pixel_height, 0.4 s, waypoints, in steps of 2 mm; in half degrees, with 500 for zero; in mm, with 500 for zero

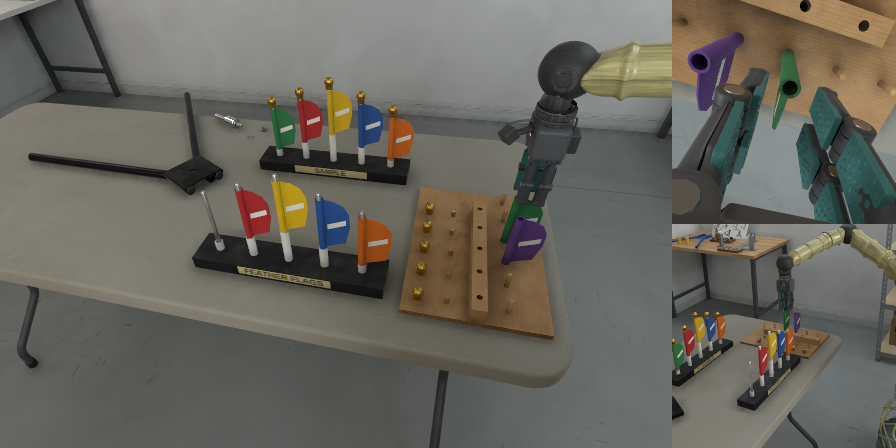R 351 500 642, 0 100 0, 25 0 97, 34. Camera 1394, -3 66 75, 100 5 0

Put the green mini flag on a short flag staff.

R524206425501499500500
